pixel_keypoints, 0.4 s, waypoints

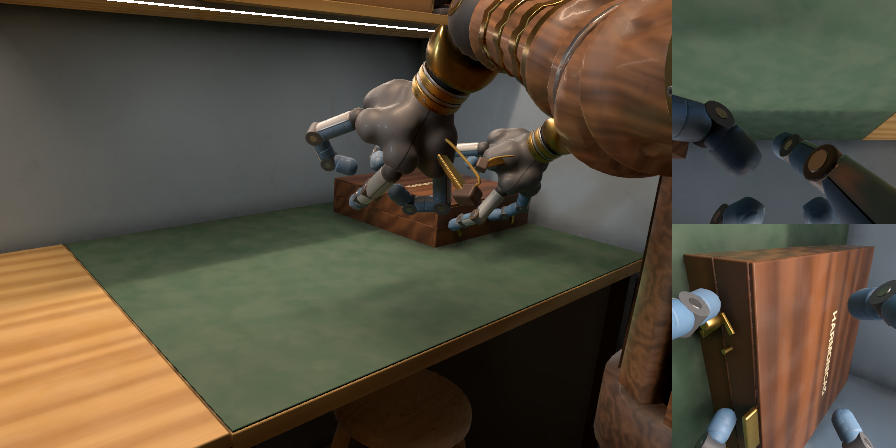R 250 -63 1044, -50 36 79, 32 -77 55, 139, tips 0 -79 179, 79 0 179, 0 79 179, -79 0 179. L 31 -35 712, -42 58 70, -24 67 -70, 15, tips 0 0 179, 34 0 132, 0 -34 132, -34 0 132. Base. Camera 324, 3 -96 -28

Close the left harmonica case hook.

R675406503622493507636405501t500505499i500500500m500500500r500499500 L568366501520474498525445503t500501499i500500500m500500500r500500500 B500500500
